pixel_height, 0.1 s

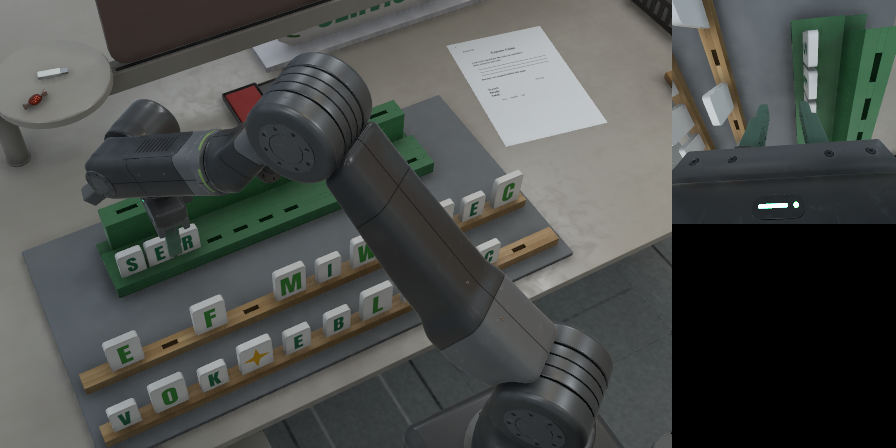R -254 1087 837, 0 100 0, -46 0 89, 36. Base. Camera 1223, 0 78 62, 100 0 0

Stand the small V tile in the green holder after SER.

R157261140500500500500 B500500500
